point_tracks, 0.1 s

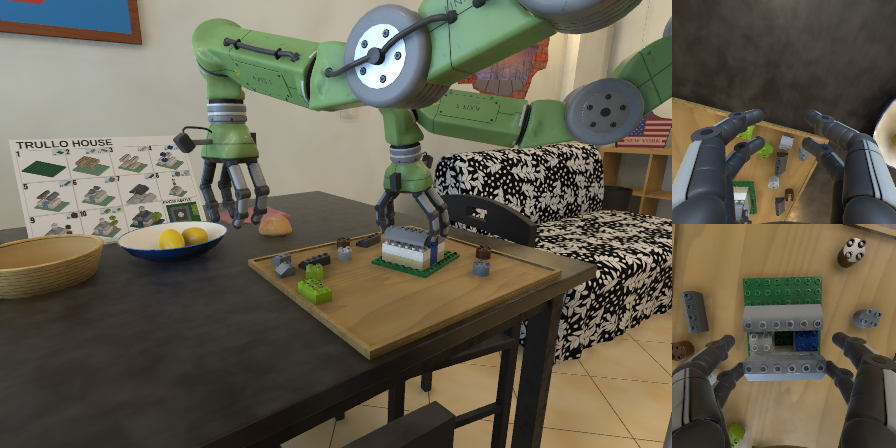R 157 12 802, 15 90 40, 76 16 -63, 109, tips 18 -63 147, 18 62 147, -18 54 146, -18 -53 146. L -170 -15 646, 1 97 25, -76 -16 63, 45, tips 19 30 147, 18 -30 147, -18 -31 147, -18 30 147. Base. Camera 303, -1 -97 -26
0: (406.1, 173.9, 0.753)
1: (384.4, 224.0, 0.842)
2: (439.1, 234.3, 0.761)
3: (0.018, -0.063, 0.147)
4: (0.018, 0.062, 0.147)
5: (-0.018, 0.054, 0.146)
6: (-0.018, -0.053, 0.146)
10: (228.4, 141.2, 0.616)
11: (223.1, 211.4, 0.667)
12: (245.7, 217.0, 0.626)
13: (0.019, 0.030, 0.147)
14: (0.018, -0.030, 0.147)
15: (-0.018, -0.031, 0.147)
16: (-0.018, 0.030, 0.147)
base: (0.000, 0.000, 0.000)

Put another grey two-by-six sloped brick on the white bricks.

0: (406.1, 175.2, 0.754)
1: (384.5, 225.0, 0.843)
2: (439.1, 235.5, 0.762)
3: (0.018, -0.062, 0.147)
5: (-0.018, 0.043, 0.147)
6: (-0.018, -0.042, 0.147)
16: (-0.018, 0.031, 0.147)
